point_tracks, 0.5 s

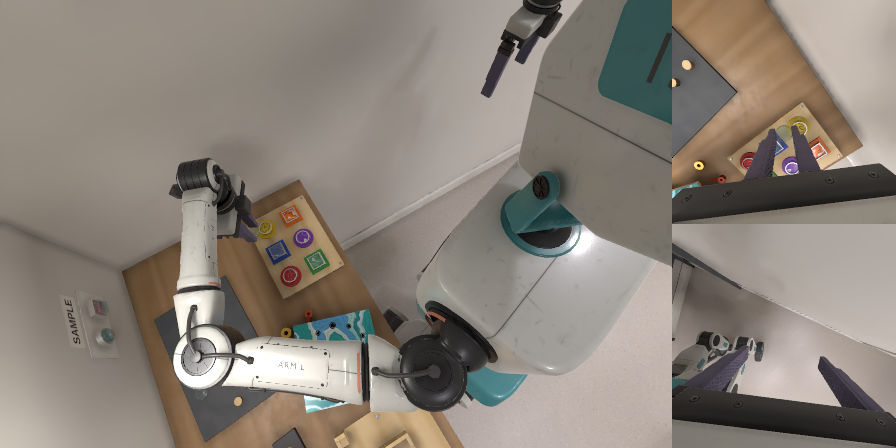R 399 -354 788, 6 39 92, 70 -68 24, 128. L -210 18 830, 13 39 91, 0 -92 40, 28. Base. Camera 835, -6 -39 -92
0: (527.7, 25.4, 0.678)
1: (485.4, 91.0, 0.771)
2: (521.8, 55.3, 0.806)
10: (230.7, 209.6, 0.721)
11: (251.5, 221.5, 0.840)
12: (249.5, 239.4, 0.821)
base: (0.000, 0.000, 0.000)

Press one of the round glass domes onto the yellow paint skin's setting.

0: (527.7, 25.4, 0.678)
1: (485.5, 91.1, 0.771)
2: (521.7, 55.4, 0.806)
10: (239.4, 200.6, 0.751)
11: (258.4, 214.5, 0.869)
12: (257.0, 228.6, 0.853)
